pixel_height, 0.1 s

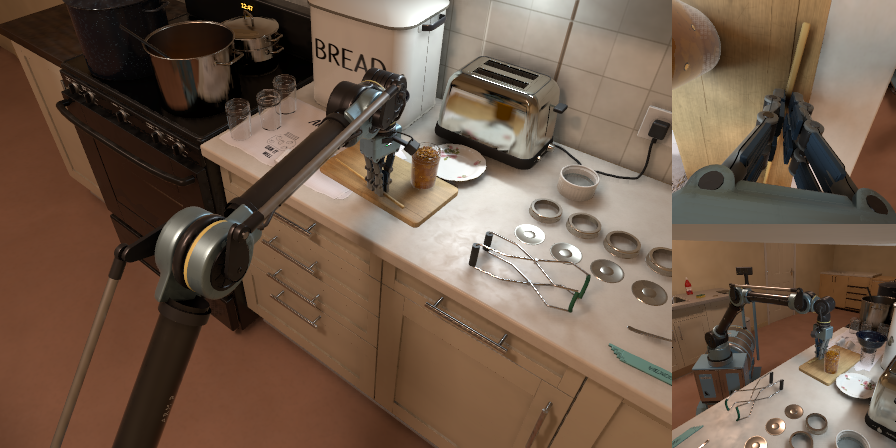R 88 818 1027, -1 100 0, -77 0 -63, 6. Camera 858, -1 68 73, 100 2 0

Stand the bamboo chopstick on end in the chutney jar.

R373176068498499498494
